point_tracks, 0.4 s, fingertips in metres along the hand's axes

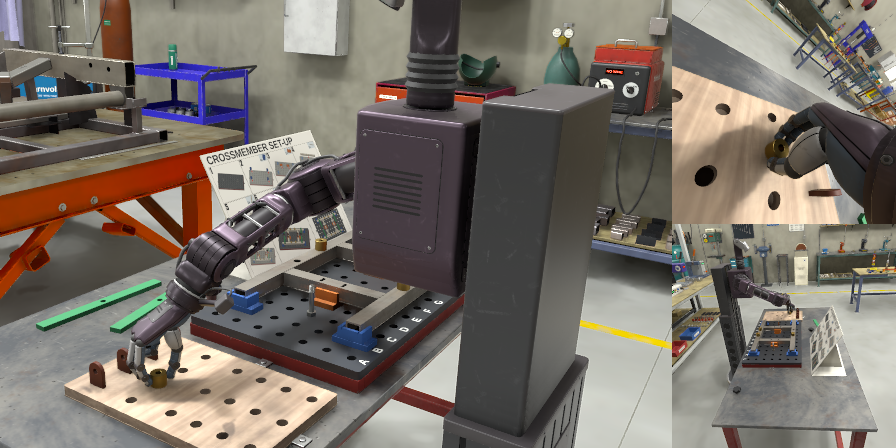R -278 234 1113, -3 95 31, -88 12 -45, 22, tips 13 20 104, 20 54 106, 5 53 106, -9 34 56, -18 33 50. Base. Camera 588, 3 -95 -31
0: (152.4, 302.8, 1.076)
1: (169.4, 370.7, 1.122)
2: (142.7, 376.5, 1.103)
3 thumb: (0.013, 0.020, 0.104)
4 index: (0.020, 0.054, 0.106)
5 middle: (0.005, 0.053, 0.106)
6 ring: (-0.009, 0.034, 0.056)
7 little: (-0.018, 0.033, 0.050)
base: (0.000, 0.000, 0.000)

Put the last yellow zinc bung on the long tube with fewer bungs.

0: (152.0, 295.6, 1.072)
1: (163.6, 365.3, 1.114)
2: (147.9, 368.6, 1.103)
3 thumb: (0.014, 0.031, 0.102)
4 index: (0.019, 0.049, 0.104)
5 middle: (0.005, 0.049, 0.103)
6 ring: (-0.009, 0.034, 0.053)
7 little: (-0.017, 0.033, 0.048)
base: (0.000, 0.000, -0.001)
